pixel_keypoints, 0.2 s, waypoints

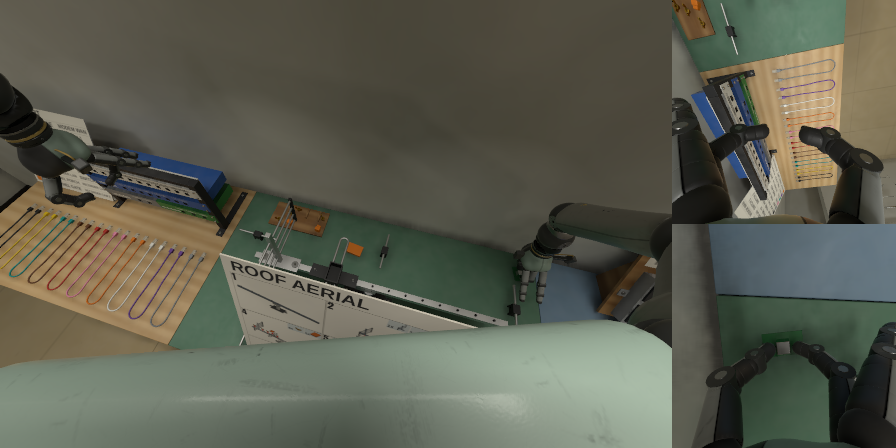R 637 164 859, 20 58 79, -17 81 -56, 19, tips 0 -19 144, 23 102 130, 0 18 146, -23 101 131. L -510 -71 548, 0 52 85, -51 73 -45, 30, tips 0 25 129, 23 -101 131, 0 -23 131, -23 -103 129. Base. Camera 844, 0 -52 -85

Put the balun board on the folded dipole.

R699545502682564498684576505t500504501i500501499m500496500r500502498 L214387499t500500500i500498498m500500500r500500500 B500500500
